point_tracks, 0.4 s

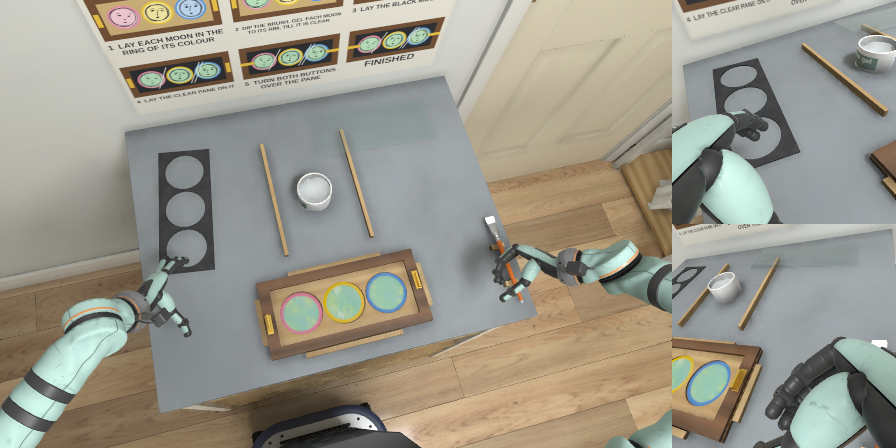R 289 101 913, -74 59 31, -28 -69 67, 20, tips 12 0 105, 17 33 95, 5 33 92. L -260 131 893, 52 37 77, 21 81 -54, 81, tips 13 31 89, 18 -110 90, 3 -110 91. Base. Camera 980, 6 -36 -93
0: (551.2, 240.0, 0.876)
1: (498.9, 286.9, 0.900)
2: (488.1, 269.9, 0.927)
3: (0.012, 0.000, 0.105)
4: (0.017, 0.033, 0.095)
5: (0.005, 0.033, 0.092)
10: (133.2, 276.8, 0.801)
11: (190.8, 322.4, 0.866)
12: (187.8, 271.9, 0.920)
13: (0.013, 0.031, 0.089)
14: (0.018, -0.110, 0.090)
15: (0.003, -0.110, 0.091)
base: (0.000, 0.000, 0.000)

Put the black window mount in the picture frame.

0: (551.3, 240.1, 0.877)
1: (499.0, 287.0, 0.900)
2: (488.2, 269.9, 0.927)
10: (161.7, 236.4, 0.832)
11: (199.9, 285.2, 0.915)
12: (197.6, 236.0, 0.960)
